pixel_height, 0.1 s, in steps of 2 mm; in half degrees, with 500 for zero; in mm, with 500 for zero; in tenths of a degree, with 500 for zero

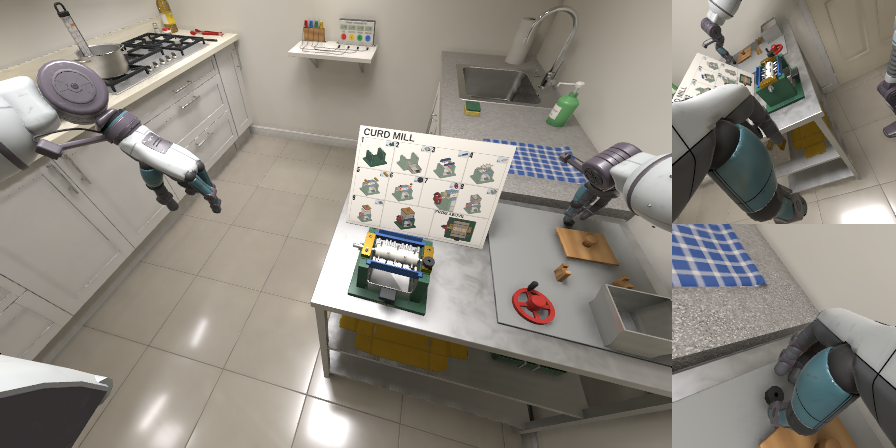R 741 609 580, -1 100 -2, 93 2 36, 34, tips 21 31 153, 33 85 154, 9 85 154. L -308 414 422, 0 100 1, -100 0 7, 50, tips 21 -9 153, 21 -106 155, 9 -54 92. Base. Camera 1546, 0 75 66, 100 0 0

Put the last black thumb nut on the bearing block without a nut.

R575213468500500499501t500500500i500500500m500500500 L192204566500500500501t500500500i500500500m500500500
